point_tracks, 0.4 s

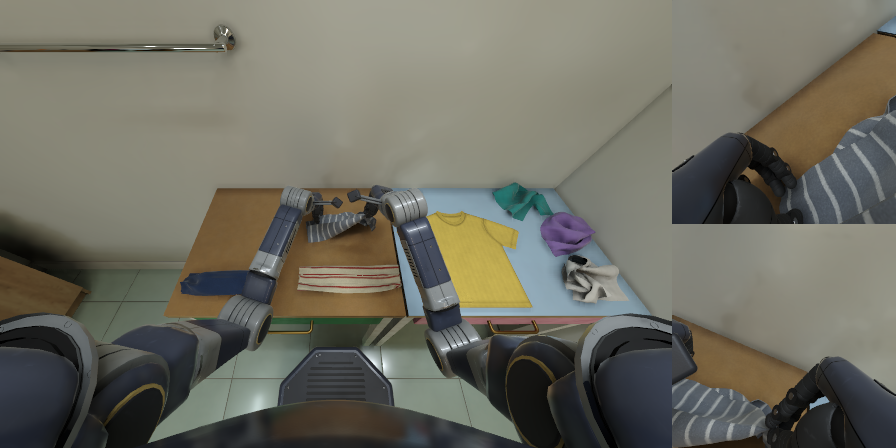R 101 -39 690, -20 46 86, 14 -86 49, 0, tips 15 35 125, 24 45 124, 7 48 125, -10 43 56, -22 42 51. L -64 -28 810, 7 60 80, -7 80 -59, 19, tips 15 -30 124, 23 -64 125, 6 -63 125, -10 -41 66, -21 -39 60. Base. Head 0 54. Camera 1448, 0 -58 -82
0: (382.8, 187.0, 0.587)
1: (367.7, 213.1, 0.685)
2: (368.1, 207.7, 0.695)
3: (0.015, 0.035, 0.125)
4: (0.024, 0.045, 0.124)
5: (0.007, 0.048, 0.125)
6: (-0.010, 0.043, 0.056)
7: (-0.022, 0.042, 0.051)
10: (312.2, 191.8, 0.714)
11: (316.6, 219.6, 0.799)
12: (317.8, 211.2, 0.822)
13: (0.015, -0.030, 0.124)
14: (0.023, -0.064, 0.125)
15: (0.006, -0.063, 0.125)
16: (-0.010, -0.041, 0.066)
17: (-0.021, -0.039, 0.060)
base: (0.000, 0.000, 0.000)
head: (0.002, 0.951)

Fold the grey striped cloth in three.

0: (382.9, 187.0, 0.586)
1: (367.7, 213.2, 0.685)
2: (368.2, 207.7, 0.695)
3: (0.016, 0.048, 0.121)
4: (0.022, 0.042, 0.123)
5: (0.006, 0.043, 0.122)
10: (312.6, 194.7, 0.724)
11: (316.9, 221.8, 0.809)
12: (318.2, 213.5, 0.832)
17: (-0.021, -0.039, 0.059)
head: (-0.001, 0.951)
